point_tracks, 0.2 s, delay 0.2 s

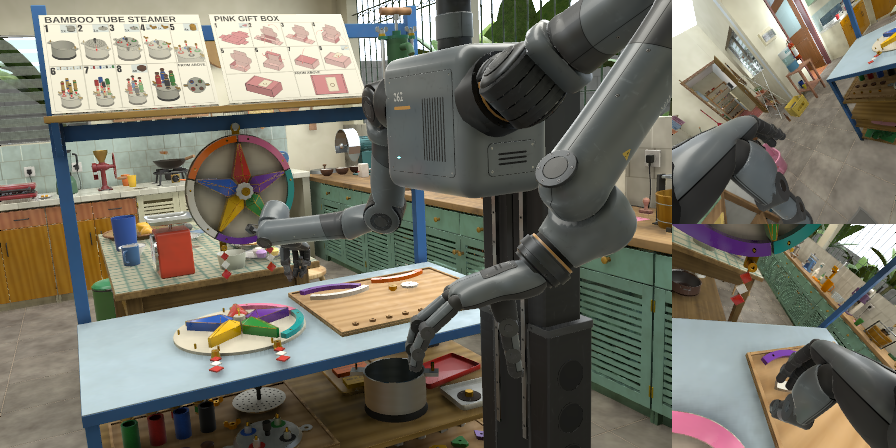R -123 148 1818, 5 98 18, 47 -19 86, 24, tips 17 26 123, 25 67 125, 6 67 124, -13 41 66. L 154 160 734, -13 97 20, 99 15 -7, 96, tips 17 13 122, 29 -106 123, 6 -107 125, -18 -107 121. Base. Camera 1381, -7 -98 -18
0: (290.5, 233.5, 1.796)
1: (289.2, 275.4, 1.799)
2: (297.2, 271.5, 1.837)
3: (0.017, 0.026, 0.123)
4: (0.025, 0.067, 0.125)
5: (0.006, 0.067, 0.124)
6: (-0.013, 0.041, 0.066)
10: (482.8, 261.1, 0.711)
11: (513.7, 365.9, 0.730)
12: (416.1, 350.0, 0.738)
13: (0.017, 0.013, 0.122)
14: (0.029, -0.106, 0.123)
15: (0.006, -0.107, 0.125)
16: (-0.018, -0.107, 0.121)
base: (0.000, 0.000, 0.000)

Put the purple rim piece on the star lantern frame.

0: (313.7, 227.0, 1.866)
1: (313.9, 267.4, 1.866)
2: (318.4, 263.8, 1.908)
4: (0.025, 0.068, 0.125)
10: (483.2, 261.1, 0.711)
11: (514.0, 365.9, 0.730)
12: (416.4, 350.0, 0.738)
